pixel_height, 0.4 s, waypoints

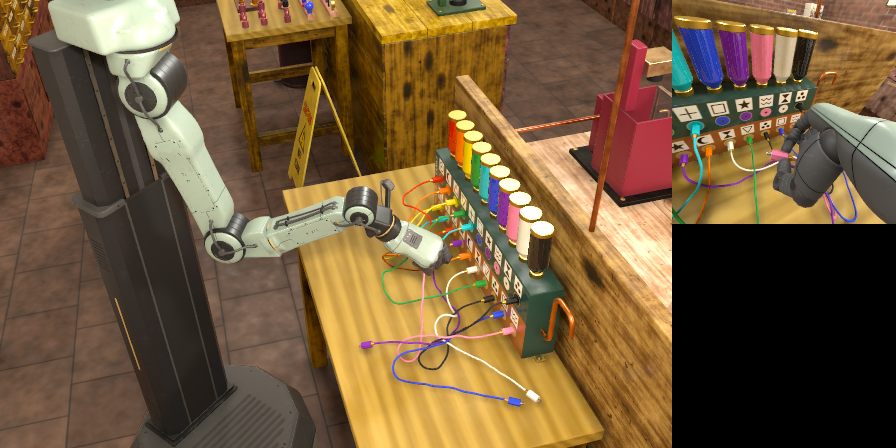R 150 1143 1321, 17 90 40, 87 5 -49, 2, tips 21 40 128, 25 67 130, 8 55 75, -14 52 67. Base. Camera 1331, -4 61 79, 100 6 0

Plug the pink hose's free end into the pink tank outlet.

R449255204502534502499t504522488i503480487m500500500r500500500 B500500500
